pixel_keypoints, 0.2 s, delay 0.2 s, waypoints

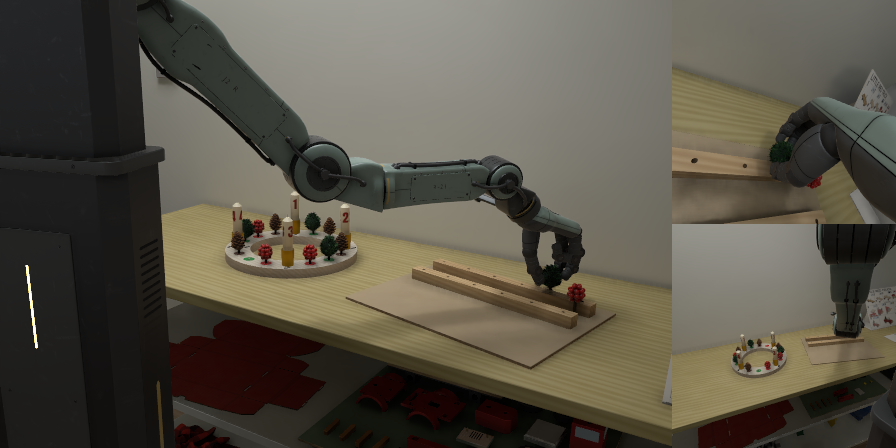R 430 99 1334, 13 94 31, 92 -23 30, 34, tips 19 29 149, 31 82 150, 8 84 150, -13 48 73. Base. Camera 506, 1 -96 -26

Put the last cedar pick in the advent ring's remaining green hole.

R708461494702550496718543493t501511498i499494499m500496499r500501497 B500500499
